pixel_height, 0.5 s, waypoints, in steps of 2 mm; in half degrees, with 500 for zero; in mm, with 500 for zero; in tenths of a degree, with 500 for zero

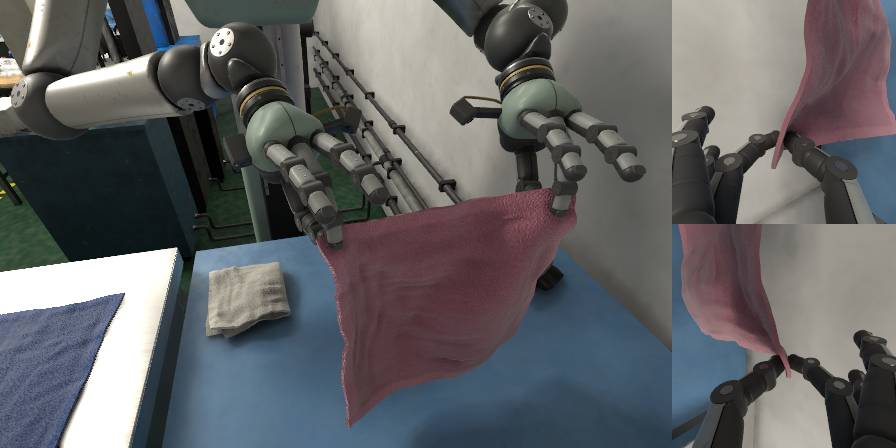R -12 213 252, 42 50 -76, 23 -87 -44, 0, tips 0 -7 145, 23 78 145, 0 10 148, -23 78 145. L 224 214 299, -4 50 -86, 3 86 50, 0, tips 0 8 145, 23 -78 145, 0 -9 147, -23 -78 145. Base. Camera 1378, -1 62 78, 100 2 0

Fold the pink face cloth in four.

R328237582t500525485i500500500m500461475r500500500 L552205582t500474485i500499500m500538475r500500500 B489500500
